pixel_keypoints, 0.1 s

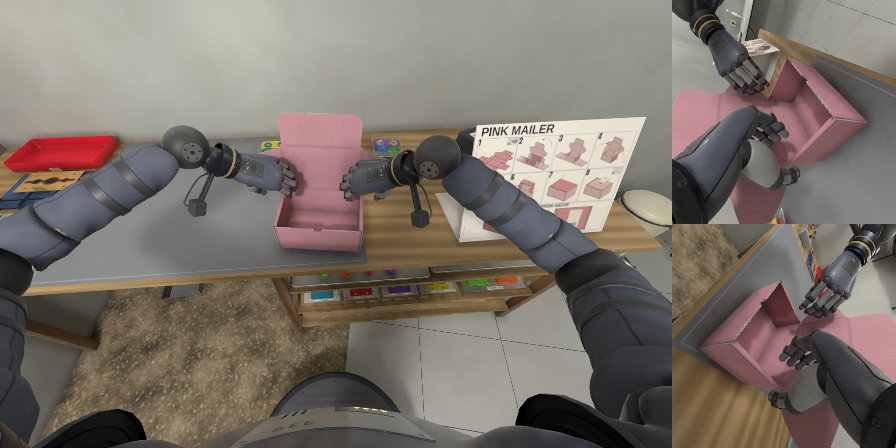R 70 -67 612, 3 18 98, -100 -5 4, 46, tips 14 17 124, 21 77 125, 4 77 125, -12 78 122, -27 80 109. L -150 -79 619, 3 17 98, -100 -5 4, 47, tips 15 -16 124, 21 -77 126, 3 -78 125, -13 -78 122, -28 -80 109. Base. Head -2 52. Camera 578, 0 -61 -79

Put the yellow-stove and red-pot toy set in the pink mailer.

R532433497539460498516458497t500500500i500500500m500500500r500500499l500500500 L423425501425451501454452501t500499500i500500500m500500500r500500500l500500500
